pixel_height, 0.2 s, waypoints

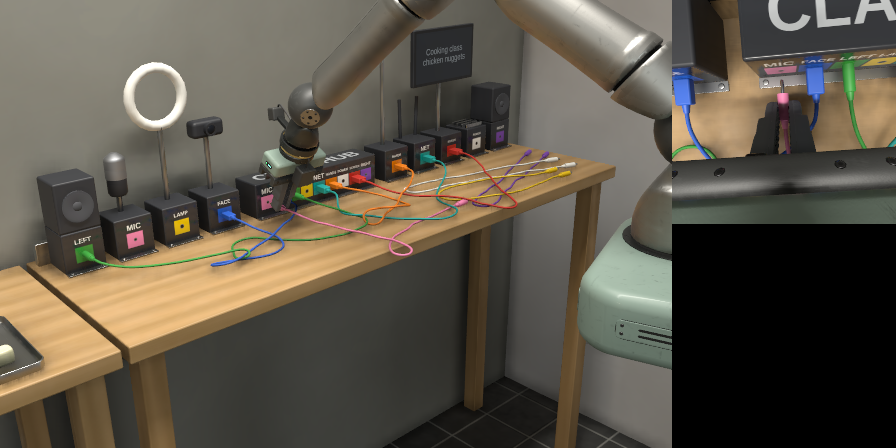R -116 456 1345, -30 89 36, 76 0 65, 9. Camera 497, -1 35 94, 100 3 0

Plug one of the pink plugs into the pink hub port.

R278200040500500500491
